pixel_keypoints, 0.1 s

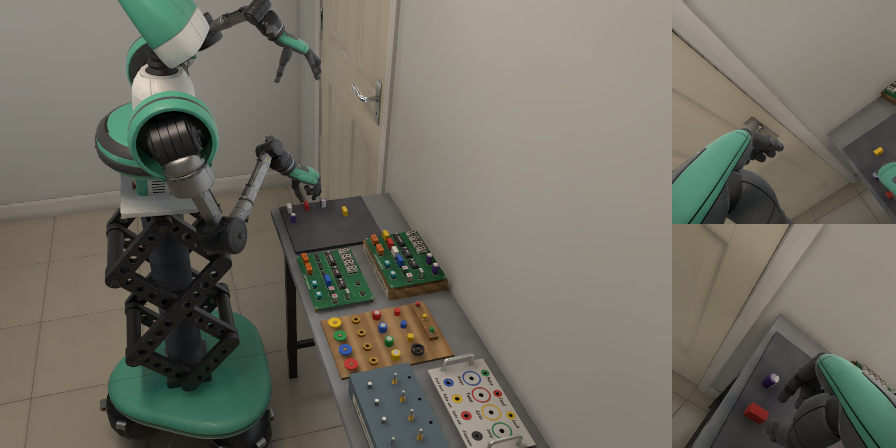R -86 -81 1923, 3 80 60, 97 -18 19, 11, tips 15 28 124, 16 65 126, 6 44 74, -10 40 66, -21 39 59. L -112 -425 1816, -3 81 59, -96 14 -23, 96, tips 15 12 123, 21 -106 124, 4 -106 125, -13 -107 122, -28 -104 102. Base. Camera 1119, 2 -81 -59

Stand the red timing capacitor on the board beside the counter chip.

R468409508464460508477457508i500500500m500500500r500500500l500500500 L460219500 B500500500
